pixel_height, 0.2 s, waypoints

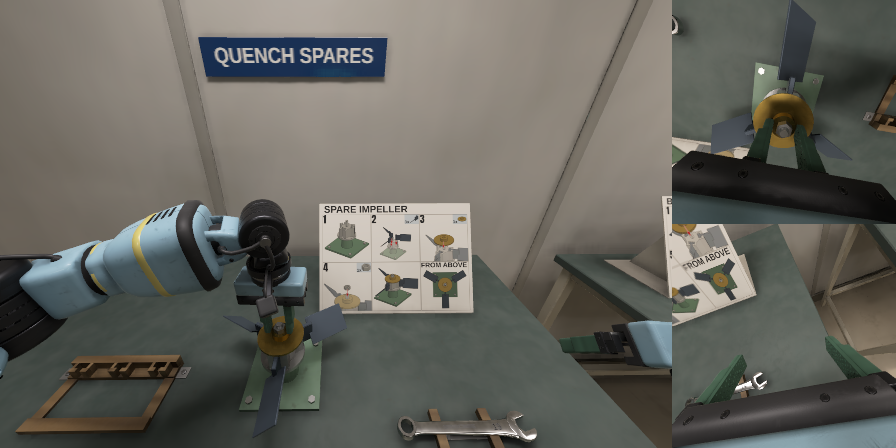R 421 338 241, 7 82 57, 99 0 -12, 110. L -107 378 321, 0 100 0, -100 0 4, 30. Base. Head 7 27. Camera 522, 0 45 89, 100 0 0

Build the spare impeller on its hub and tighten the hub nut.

R612349184500500500500 L278321152 B500500500
